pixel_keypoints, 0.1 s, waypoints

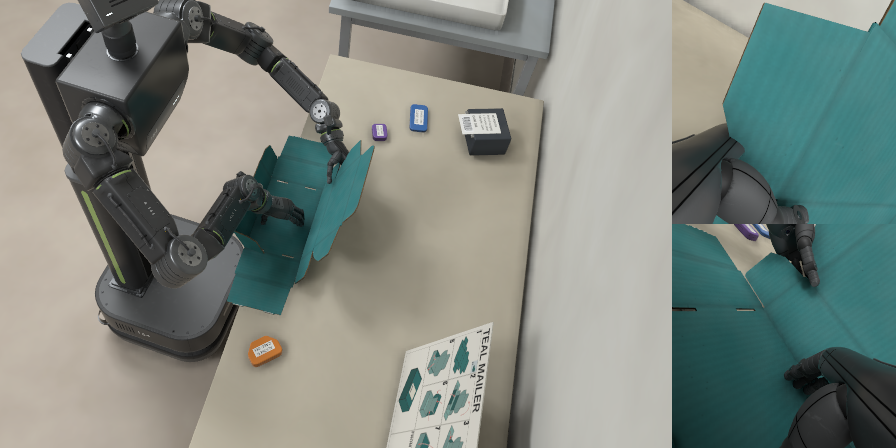R -147 -12 1850, -4 54 84, 98 -15 14, 81, tips 13 -10 103, 18 89 104, 3 90 105, -10 90 102, -23 87 86. L 1 -111 1848, -34 91 -22, -91 -38 -18, 10, tips 12 -21 104, 18 -44 106, 3 -44 105, -10 -43 102, -24 -45 92. Base. Camera 2373, 6 -54 -84

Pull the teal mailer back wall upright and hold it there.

R444456502427497502463490503t499500500i500500500m501499501l500501500 L514379500496435500502439499t503474491i499512494m500506496r500499499l500501500 B500499500
